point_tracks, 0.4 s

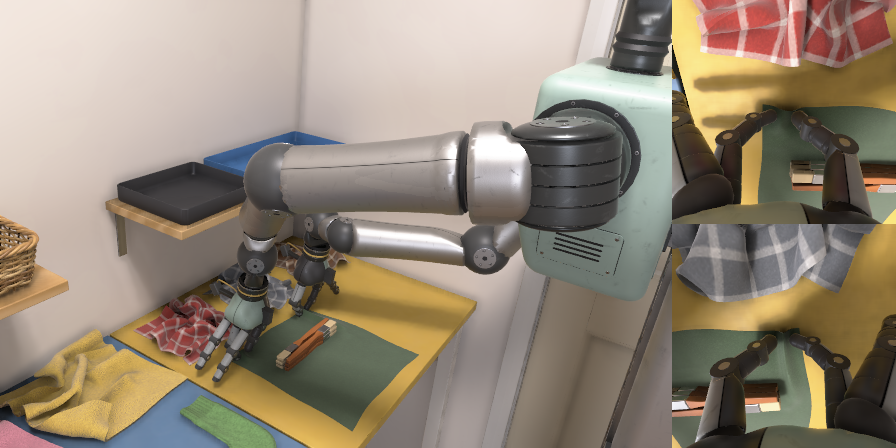R -76 196 1344, -20 86 47, 54 -30 78, 13, tips 0 -17 144, 23 102 129, 0 14 146, -23 102 129. L -192 260 1179, -19 86 47, 54 -31 78, 16, tips 0 18 144, 23 -102 129, 0 -16 146, -23 -103 129. Base. Camera 1549, 8 -91 -41
0: (312.0, 264.1, 1.288)
1: (298.9, 309.1, 1.331)
2: (307.0, 303.4, 1.357)
3: (0.000, -0.017, 0.144)
4: (0.023, 0.102, 0.129)
5: (0.000, 0.014, 0.146)
6: (-0.023, 0.102, 0.129)
10: (249.2, 302.7, 1.122)
11: (247.8, 344.6, 1.193)
12: (236.4, 352.9, 1.165)
13: (0.000, 0.018, 0.144)
14: (0.023, -0.102, 0.129)
15: (0.000, -0.016, 0.146)
16: (-0.023, -0.103, 0.129)
base: (0.000, 0.000, 0.000)

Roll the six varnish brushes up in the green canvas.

0: (311.2, 265.1, 1.286)
1: (299.5, 309.3, 1.333)
2: (305.1, 305.3, 1.351)
3: (0.000, -0.012, 0.145)
4: (0.023, 0.103, 0.129)
5: (0.000, 0.008, 0.147)
10: (250.4, 303.1, 1.126)
11: (247.1, 346.2, 1.192)
12: (239.3, 351.8, 1.173)
13: (0.000, 0.011, 0.145)
14: (0.023, -0.103, 0.129)
15: (0.000, -0.009, 0.147)
16: (-0.023, -0.102, 0.129)
